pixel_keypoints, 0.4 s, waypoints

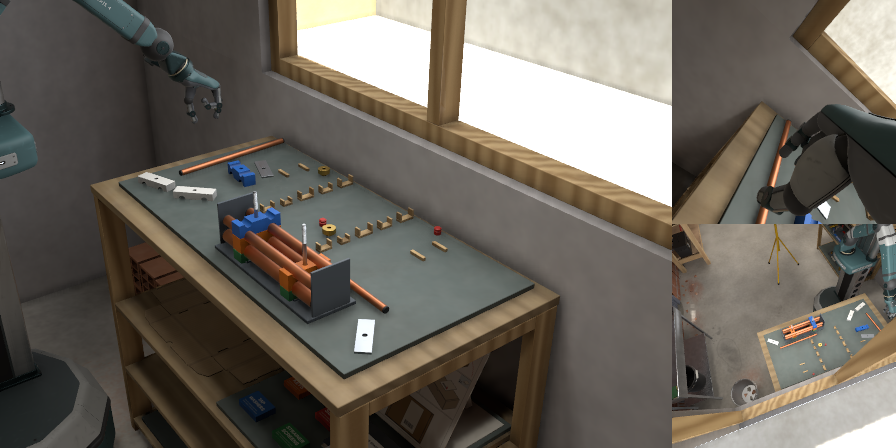R -330 -274 2048, -1 87 50, 85 -26 46, 27, tips 15 18 124, 15 75 125, 6 44 74. Base. Camera 853, -1 -88 -47

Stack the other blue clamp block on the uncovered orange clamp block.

R366270500361340500378335500t500500500i500500500m500499500 B515500501
